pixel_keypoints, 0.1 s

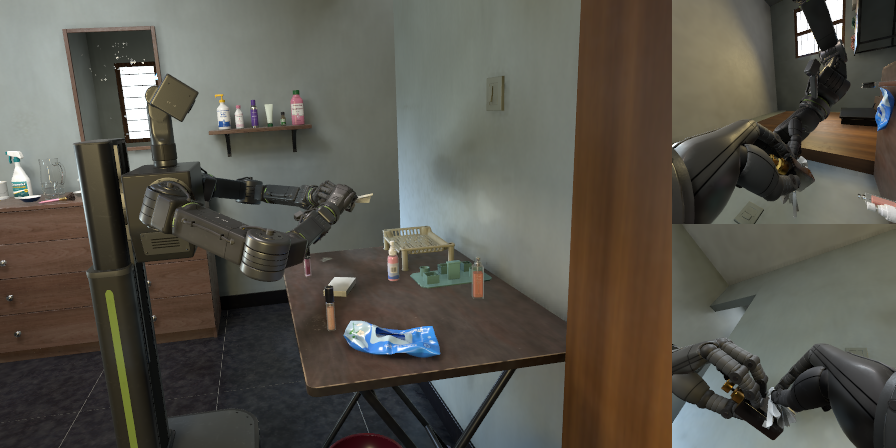R 33 -78 1489, 39 5 92, 33 -94 -9, 0, tips 13 34 105, 14 45 106, 5 36 58, -8 35 51, -18 34 46. L 11 -64 1515, 80 35 -49, 28 50 82, 14, tips 13 -24 104, 20 -50 106, 5 -50 106, -9 -36 47, -18 -35 43. Base. Camera 1252, -6 -97 -22

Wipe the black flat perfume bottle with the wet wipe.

R493459495508471496510461496t500507498i501492498m500500500r500500500l500500500 L472448500503469496502464504t502481494i498508497m500509496r500501500l501501501 B500500500
